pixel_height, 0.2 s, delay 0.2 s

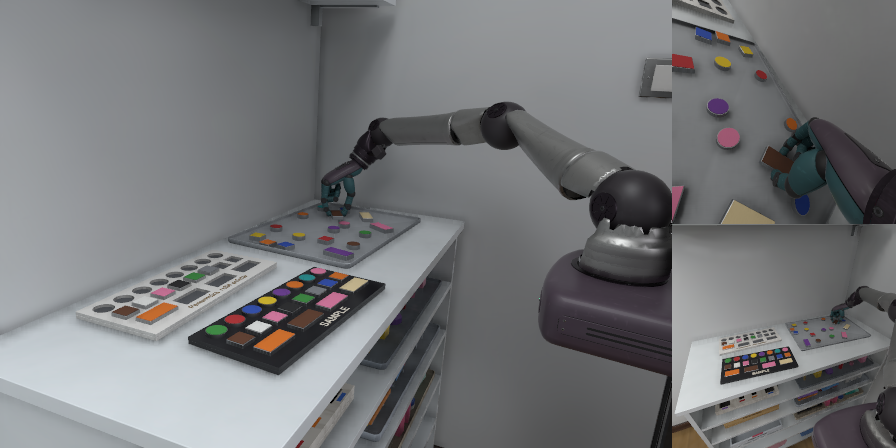R 16 340 1351, 0 100 -1, -99 0 -14, 13, tips 15 26 124, 16 64 125, 7 44 70, -10 40 61, -21 40 55. Base. Camera 362, 1 27 96, 100 -5 0

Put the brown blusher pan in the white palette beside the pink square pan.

R328202055500505500487t501511497i501490497m500500496r500500497l500500498 B500500500
